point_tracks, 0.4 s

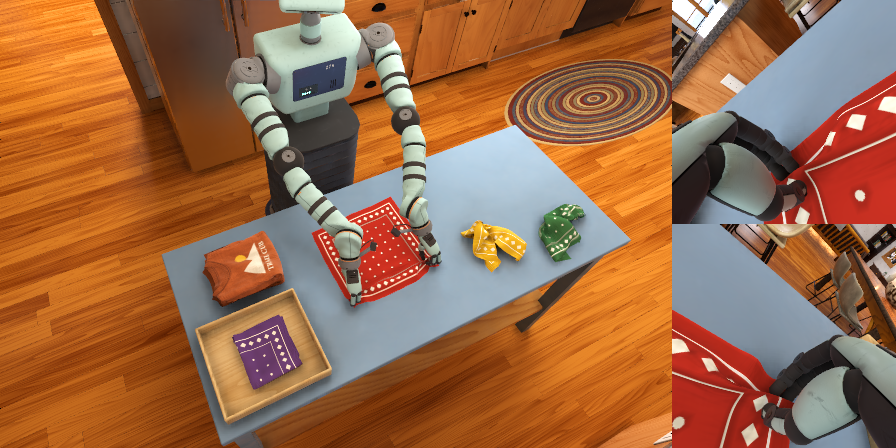R 54 219 1365, -3 57 82, 10 82 -57, 9, tips 14 31 102, 18 52 104, 4 54 104. L 290 116 1444, -2 57 82, -72 -58 38, 9, tips 14 -31 102, 18 -51 104, 4 -55 104. Base. Camera 2098, 3 -57 -82
0: (355.3, 276.2, 1.266)
1: (352.3, 290.6, 1.373)
2: (353.4, 299.2, 1.356)
3: (0.014, 0.031, 0.102)
4: (0.018, 0.052, 0.104)
5: (0.004, 0.054, 0.104)
10: (432.3, 238.7, 1.345)
11: (421.3, 256.0, 1.450)
12: (428.6, 261.6, 1.438)
13: (0.014, -0.031, 0.102)
14: (0.018, -0.051, 0.104)
15: (0.004, -0.055, 0.104)
base: (0.000, 0.000, 0.000)

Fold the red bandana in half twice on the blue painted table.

0: (355.4, 276.5, 1.268)
1: (352.4, 291.8, 1.373)
2: (353.3, 298.2, 1.360)
3: (0.014, 0.035, 0.102)
4: (0.018, 0.048, 0.104)
5: (0.004, 0.051, 0.104)
10: (432.1, 239.2, 1.349)
11: (422.0, 257.1, 1.452)
12: (427.3, 261.2, 1.444)
13: (0.014, -0.035, 0.102)
14: (0.018, -0.046, 0.103)
15: (0.004, -0.052, 0.104)
